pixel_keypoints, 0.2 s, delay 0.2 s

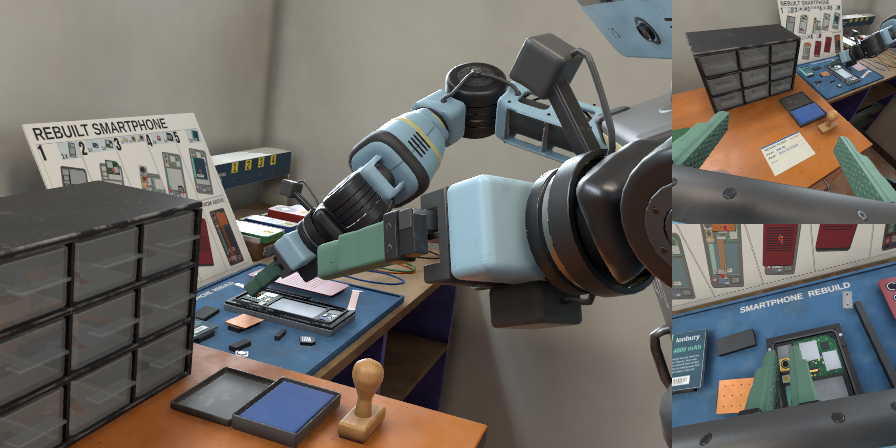R -119 92 1193, -71 58 41, 39 -17 90, 12. L 50 27 493, -55 19 82, 84 10 54, 110. Base. Camera 419, 10 -97 -22

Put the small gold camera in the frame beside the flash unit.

R475527501417597502425591499 L729512499 B500500500
